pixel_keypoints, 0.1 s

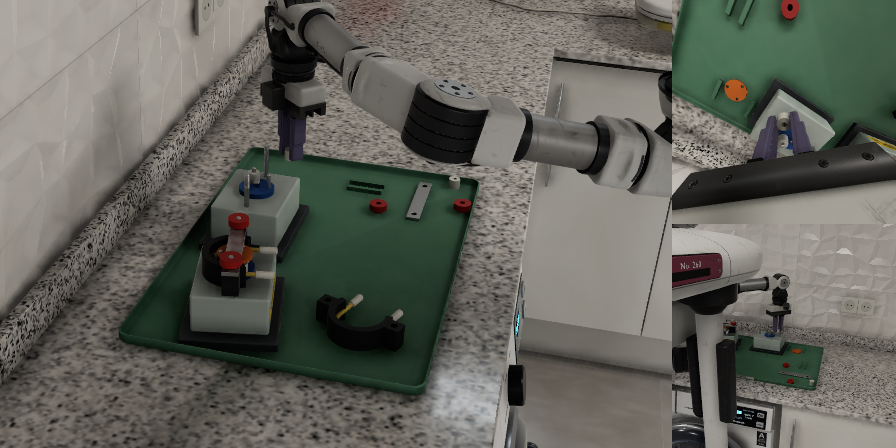R -69 -115 1717, -5 87 48, 57 42 -71, 18. Base. Camera 1762, 5 -87 -48

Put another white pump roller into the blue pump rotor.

R434278483428385480435392487
